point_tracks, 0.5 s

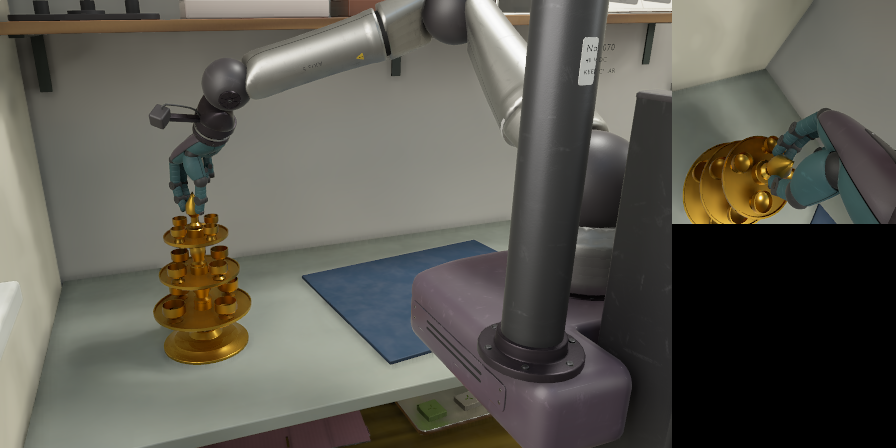R -246 -33 992, 2 94 33, -70 -22 68, 21, tips 14 28 124, 24 64 126, 7 66 126, -10 40 62, -21 39 56. Base. Camera 569, -1 -94 -34
0: (184.5, 134.1, 0.952)
1: (198.2, 206.0, 0.977)
2: (185.6, 201.3, 1.006)
3: (0.014, 0.028, 0.124)
4: (0.024, 0.064, 0.126)
5: (0.007, 0.066, 0.126)
6: (-0.010, 0.040, 0.062)
7: (-0.021, 0.039, 0.056)
base: (0.000, 0.000, 0.000)

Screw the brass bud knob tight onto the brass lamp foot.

0: (184.6, 133.8, 0.953)
1: (187.3, 205.3, 0.982)
2: (195.8, 201.0, 1.004)
3: (0.016, 0.040, 0.121)
4: (0.023, 0.059, 0.125)
5: (0.006, 0.060, 0.124)
6: (-0.010, 0.041, 0.057)
7: (-0.021, 0.040, 0.052)
